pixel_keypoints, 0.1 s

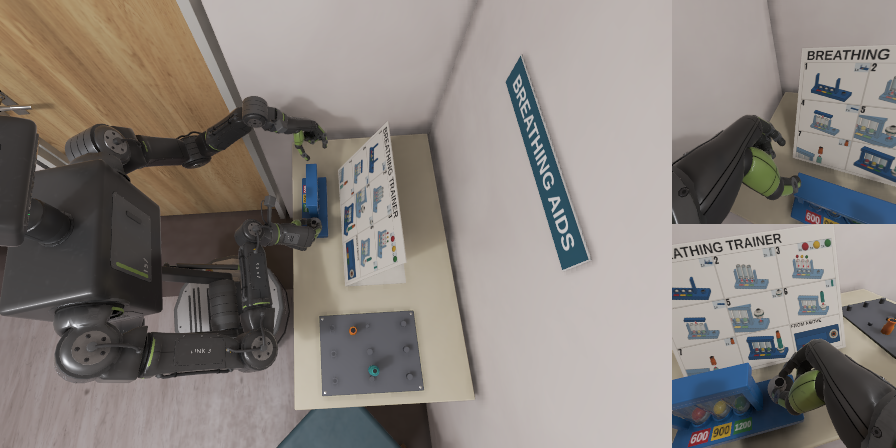R -71 -1 1063, 31 -30 90, 90 41 -17, 7, tips 15 31 124, 16 62 125, 6 45 65, -10 42 58, -22 42 52. L -63 -226 1056, 33 66 68, -78 60 -20, 33, tips 15 -14 124, 15 -80 125, 6 -44 74, -10 -41 66, -21 -39 59. Base. Camera 1862, -3 -36 -93

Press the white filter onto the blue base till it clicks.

R461519509475498508479502509t500505499i501494499m500500500r500500500l500500500 L463339500472397500485382500t500500500i500500500m500500501r500500501l500500500 B500500500
